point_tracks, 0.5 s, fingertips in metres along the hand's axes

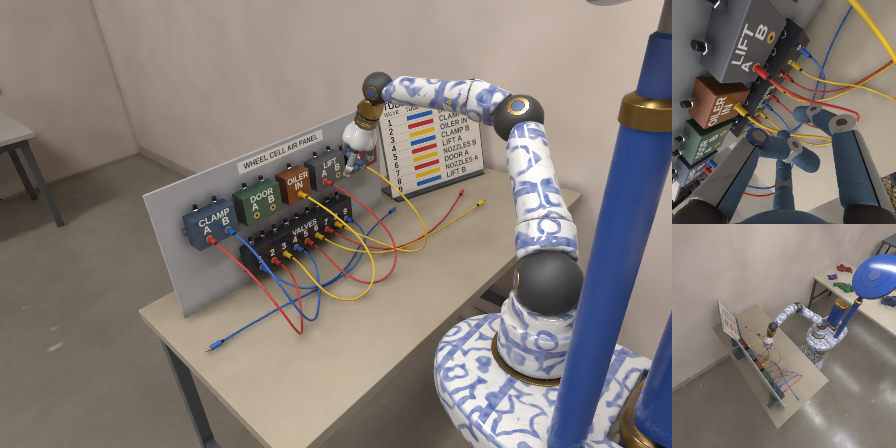R 35 -153 1264, -25 65 72, 71 63 -32, 31, tips 0 28 103, 18 10 146, -18 10 146. Base. Camera 814, -9 -85 -51
0: (360.7, 131.7, 1.178)
1: (341.1, 161.2, 1.272)
2: (354.5, 172.1, 1.256)
3 thumb: (0.000, 0.028, 0.103)
4 index: (0.018, 0.010, 0.146)
5 middle: (-0.018, 0.010, 0.146)
base: (0.000, 0.000, 0.000)

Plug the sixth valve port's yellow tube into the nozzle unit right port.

0: (360.7, 131.7, 1.178)
1: (341.1, 161.2, 1.272)
2: (354.6, 172.2, 1.256)
3 thumb: (0.000, 0.028, 0.102)
base: (0.024, -0.027, 0.000)
